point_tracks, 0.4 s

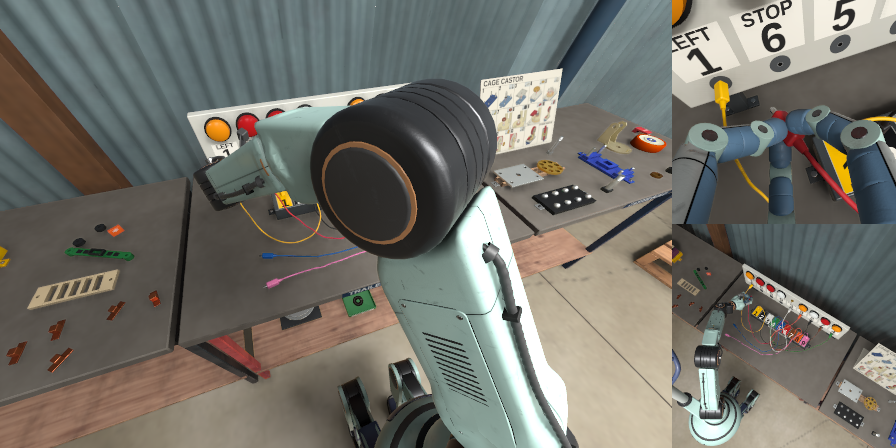R -229 -145 657, -13 -30 94, 80 54 28, 4, tips 0 -6 142, 12 3 145, -11 3 145. Base. Head -18 50. Camera 567, 0 -65 -76
0: (241.3, 175.2, 0.543)
1: (247.9, 167.8, 0.653)
2: (255.7, 173.0, 0.660)
3: (0.000, -0.006, 0.142)
4: (0.012, 0.003, 0.145)
5: (-0.011, 0.003, 0.145)
base: (0.000, 0.000, 0.000)
head: (-0.319, 0.867)

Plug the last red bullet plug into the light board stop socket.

0: (236.1, 175.0, 0.606)
1: (252.3, 163.1, 0.713)
2: (261.6, 171.3, 0.719)
3: (0.000, 0.007, 0.134)
4: (-0.019, -0.006, 0.123)
5: (0.020, -0.008, 0.122)
head: (-0.317, 0.866)
